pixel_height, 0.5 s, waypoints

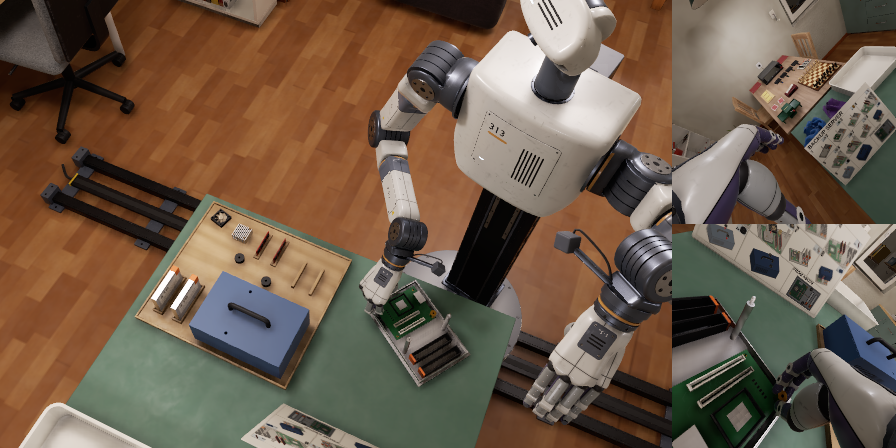R 148 1451 635, 1 100 0, -60 1 -80, 4, tips 12 37 123, 24 55 125, 5 58 125, -10 43 56, -22 42 51. L 336 884 286, 0 100 0, 62 0 79, 96, tips 15 12 123, 21 -106 124, 4 -106 125, -13 -107 122, -28 -104 102. Base. Camera 1487, 2 86 51, 100 -3 0

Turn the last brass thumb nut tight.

R380304037500508501496t510515495i498494497m500491496r500500500l500500500 L552371603 B500500500
